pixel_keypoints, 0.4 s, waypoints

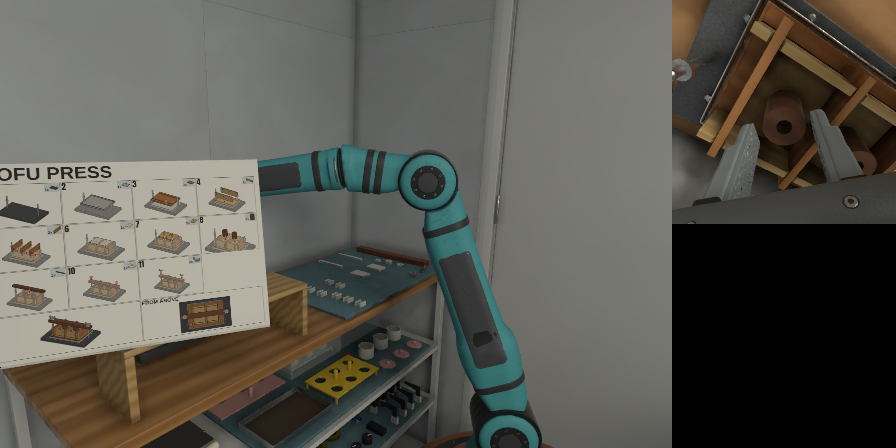R -348 132 1085, -1 98 22, 10 22 -97, 44. Base. Camera 489, 1 -98 -22

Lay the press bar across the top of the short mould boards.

R391471522396535523390546524 B500500500
